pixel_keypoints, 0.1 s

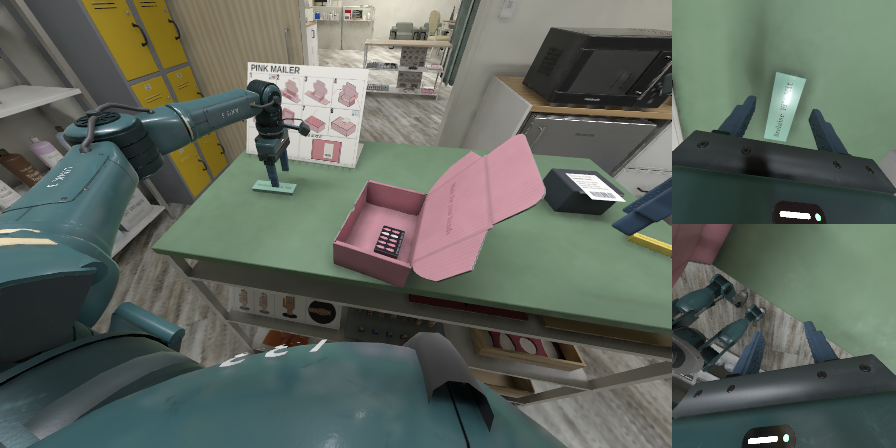R 398 -11 298, -15 66 74, 82 -33 47, 55. L -164 -145 662, 0 70 71, -18 70 -69, 75. Base. Head 21 46. Camera 1286, 0 -70 -71

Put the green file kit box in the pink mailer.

R899355500 L444380525445452519456423525 B500500500
